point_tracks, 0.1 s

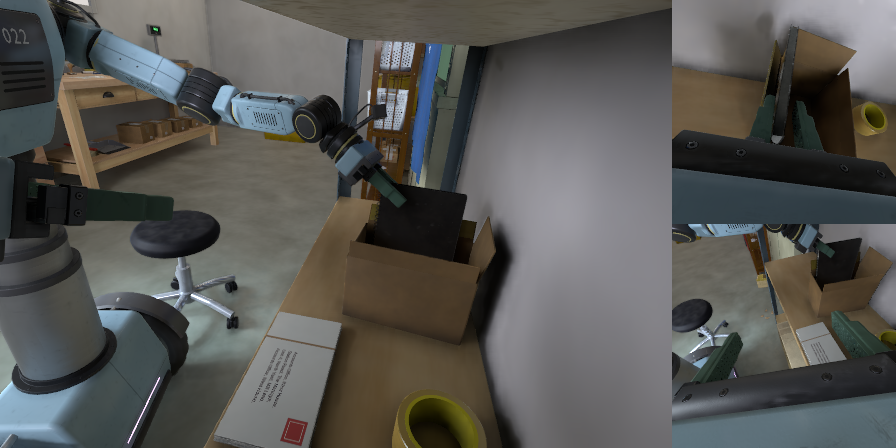R -204 -20 305, 38 1 92, 92 11 -38, 110. L 116 -49 620, 73 69 -1, -31 32 -90, 23. Camera 1041, 6 -89 -44
0: (-102.0, 187.2, 0.194)
1: (63.5, 195.4, 0.329)
2: (160.6, 207.4, 0.280)
10: (350.8, 151.0, 0.621)
11: (396.8, 199.0, 0.601)
12: (400.1, 193.2, 0.639)

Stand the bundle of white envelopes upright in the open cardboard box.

0: (-102.0, 187.4, 0.194)
1: (63.5, 195.5, 0.329)
2: (160.6, 207.5, 0.280)
10: (349.0, 150.2, 0.622)
11: (394.8, 198.1, 0.602)
12: (398.3, 192.4, 0.640)
